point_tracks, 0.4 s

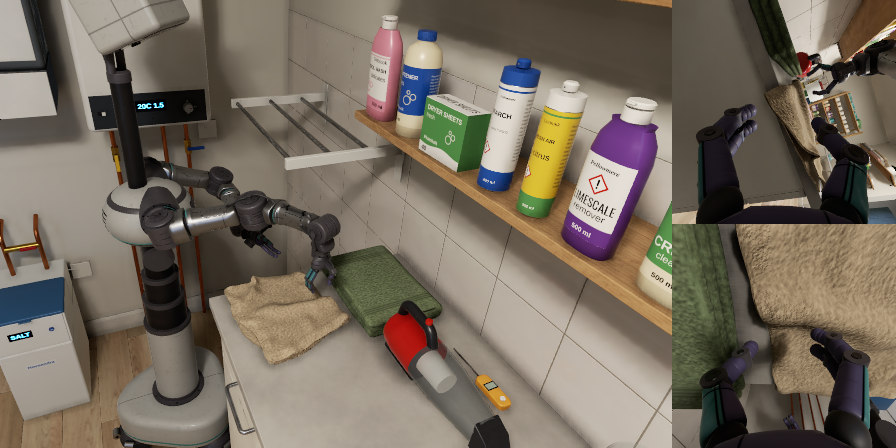R -40 159 1239, -6 86 51, -84 24 -50, 43, tips 0 -28 96, 8 27 97, -8 27 97. L -190 76 1450, 74 44 -52, -22 -56 -80, 45, tips 0 29 96, 8 -28 97, -8 -28 97. Camera 843, 6 -86 -51
0: (321.9, 245.6, 1.178)
1: (329.8, 280.3, 1.255)
2: (309.2, 287.5, 1.224)
3: (0.000, -0.028, 0.096)
4: (0.008, 0.027, 0.097)
5: (-0.008, 0.027, 0.097)
10: (247.5, 230.4, 1.512)
11: (269.0, 242.4, 1.424)
12: (276.1, 253.5, 1.476)
13: (0.000, 0.029, 0.096)
14: (0.008, -0.028, 0.097)
15: (-0.008, -0.028, 0.097)

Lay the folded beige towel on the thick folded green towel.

0: (321.9, 245.7, 1.178)
1: (329.9, 280.3, 1.255)
2: (309.1, 287.6, 1.224)
4: (0.008, 0.028, 0.097)
5: (-0.008, 0.028, 0.097)
10: (251.6, 243.7, 1.491)
11: (278.9, 252.4, 1.414)
12: (281.6, 267.0, 1.459)
